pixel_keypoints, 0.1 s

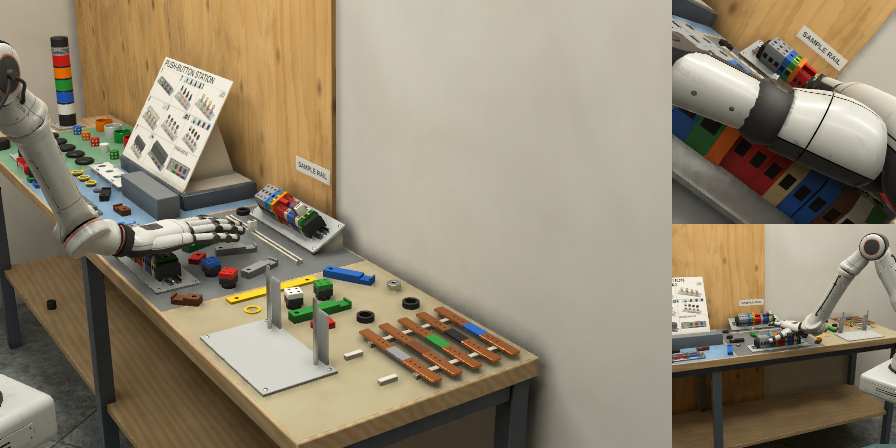R -314 112 1949, 35 73 59, 67 -63 39, 136, tips 173 1 45, 38 203 137, 6 218 144, -25 206 138, -57 175 121. Base. Camera 1532, 0 -94 -34

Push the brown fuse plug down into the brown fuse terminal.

R325522500325619501378546500t500500500i500500500r500500500l500500500 B500500500
